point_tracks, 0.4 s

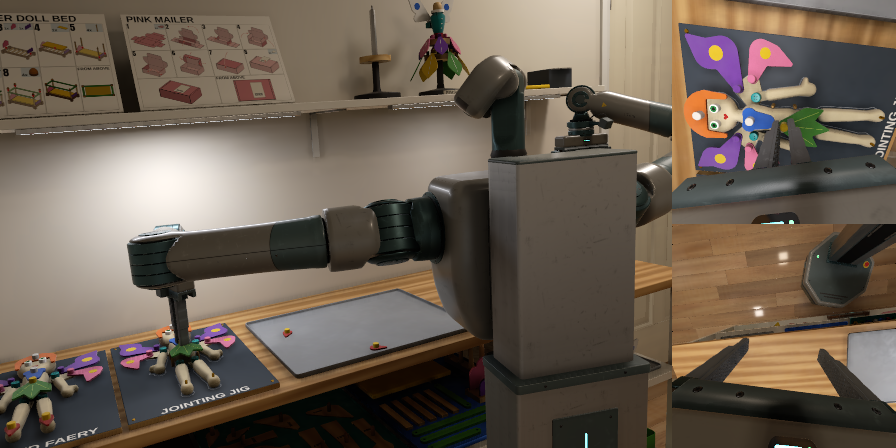R 664 -74 1503, 8 98 18, -98 11 -18, 128. L -389 291 1403, 8 98 17, 65 9 -76, 15. Base. Camera 1356, -8 -98 -18
0: (580.1, 151.1, 1.482)
1: (604.4, 192.9, 1.516)
2: (555.2, 198.3, 1.490)
10: (175.1, 292.4, 1.383)
11: (184.1, 339.6, 1.390)
12: (178.1, 336.3, 1.417)
base: (0.000, 0.000, 0.000)

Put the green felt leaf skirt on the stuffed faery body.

0: (580.1, 151.1, 1.482)
1: (604.4, 193.0, 1.516)
2: (555.2, 198.3, 1.490)
10: (175.0, 295.8, 1.383)
11: (184.3, 342.8, 1.392)
12: (178.5, 339.6, 1.417)
